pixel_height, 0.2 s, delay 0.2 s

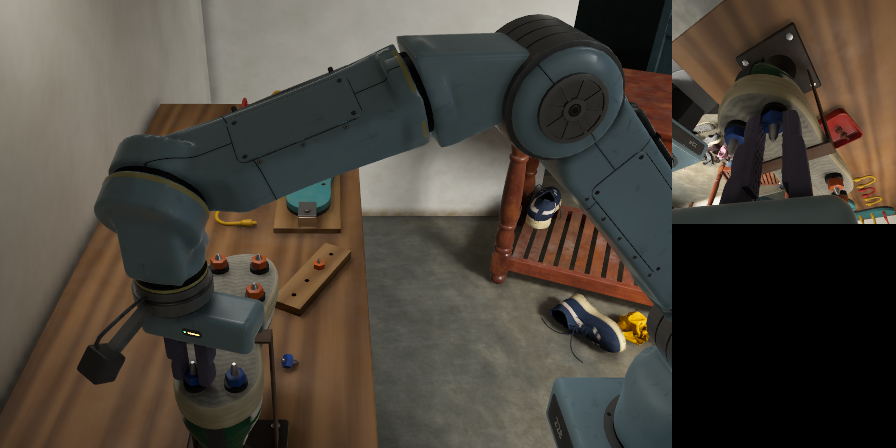R -140 474 467, 0 100 0, -96 0 28, 15. Camera 681, 0 55 83, 100 -1 0

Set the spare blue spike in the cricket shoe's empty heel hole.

R191363205499600500485
